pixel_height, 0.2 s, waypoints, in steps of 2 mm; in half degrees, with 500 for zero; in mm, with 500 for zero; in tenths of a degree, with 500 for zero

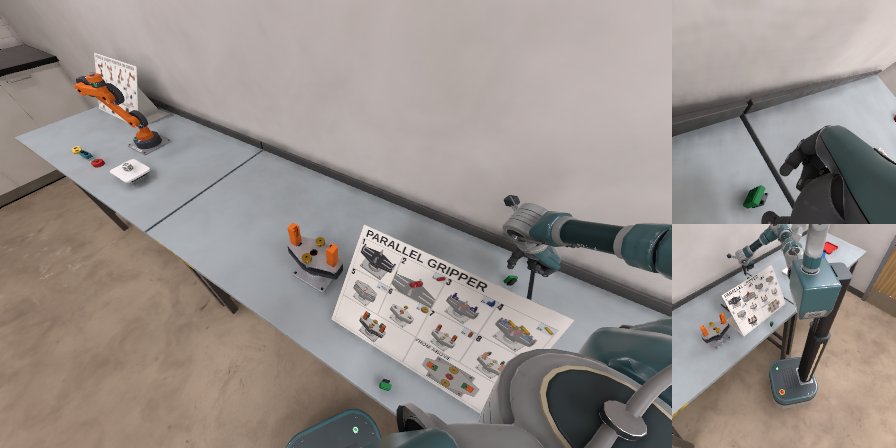R 523 623 373, -1 100 0, 100 1 -6, 25, tips 15 19 124, 15 74 125, 6 44 74, -10 40 66, -21 39 59. Base. Camera 1518, 0 76 65, 100 0 0

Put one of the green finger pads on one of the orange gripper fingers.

R520269439500501499501t500500500i500500500m500500500r500500500l500500500 B500500500
